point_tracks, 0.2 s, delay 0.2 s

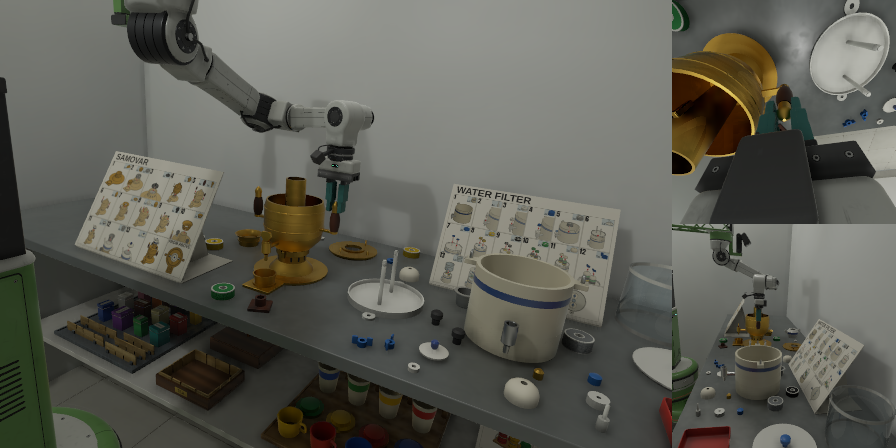R 0 -44 1072, -9 96 28, 89 20 -42, 21. Base. Camera 469, 9 -96 -28
0: (339.0, 158.8, 1.038)
1: (327.9, 204.3, 1.081)
2: (342.0, 207.3, 1.064)
base: (0.000, 0.000, 0.000)

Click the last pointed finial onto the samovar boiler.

0: (339.3, 157.0, 1.037)
1: (328.4, 202.6, 1.079)
2: (342.1, 205.4, 1.063)
